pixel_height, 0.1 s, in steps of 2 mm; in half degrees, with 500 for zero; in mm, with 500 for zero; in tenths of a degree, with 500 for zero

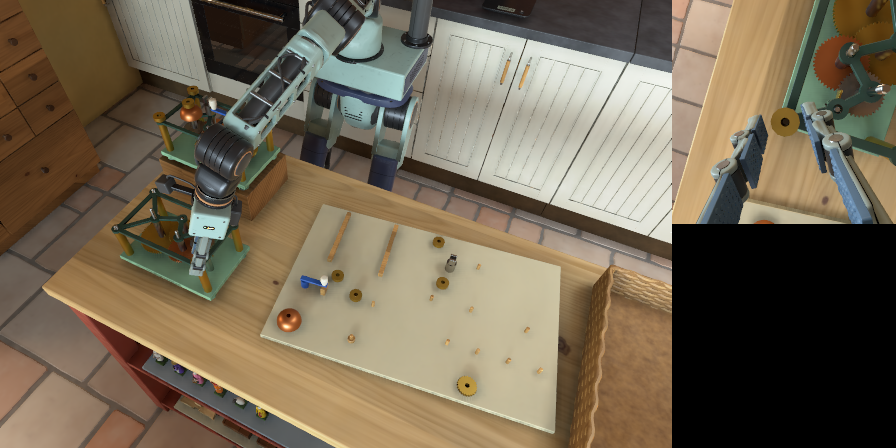R -259 737 518, -34 94 -3, -10 0 100, 38. Base. Camera 1703, 1 77 63, 100 -1 0

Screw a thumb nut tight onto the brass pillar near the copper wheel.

R197255483499461500500 B500500500
